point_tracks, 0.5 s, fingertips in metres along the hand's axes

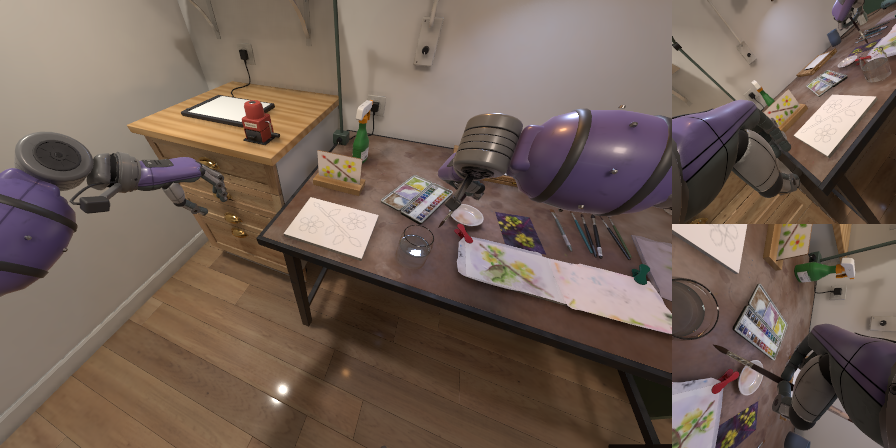R 300 -70 518, 71 41 58, -35 -52 78, 0, tips 18 37 106, 19 54 108, 6 45 63, -10 43 56. L -272 -47 505, 20 52 83, -69 68 -26, 32, tips 15 -23 124, 21 -70 126, 4 -70 125, -13 -71 122. Base. Camera 522, 0 -69 -72
0: (445.6, 161.9, 0.449)
1: (472.1, 193.6, 0.511)
2: (465.0, 190.0, 0.526)
3 thumb: (0.018, 0.037, 0.106)
4 index: (0.019, 0.054, 0.108)
5 middle: (0.006, 0.045, 0.063)
6 ring: (-0.010, 0.043, 0.056)
10: (166.2, 160.7, 0.405)
11: (200.7, 209.5, 0.498)
12: (220.2, 194.0, 0.511)
13 thumb: (0.015, -0.023, 0.124)
14 index: (0.021, -0.070, 0.126)
15 middle: (0.004, -0.070, 0.125)
16 ring: (-0.013, -0.071, 0.122)
base: (0.000, 0.000, 0.000)

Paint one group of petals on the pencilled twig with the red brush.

0: (404.4, 187.4, 0.476)
1: (437.7, 208.3, 0.537)
2: (431.0, 205.4, 0.553)
3 thumb: (0.018, 0.048, 0.101)
4 index: (0.022, 0.041, 0.098)
10: (166.0, 160.6, 0.405)
11: (200.6, 209.5, 0.498)
12: (220.2, 193.9, 0.511)
13 thumb: (0.015, -0.024, 0.124)
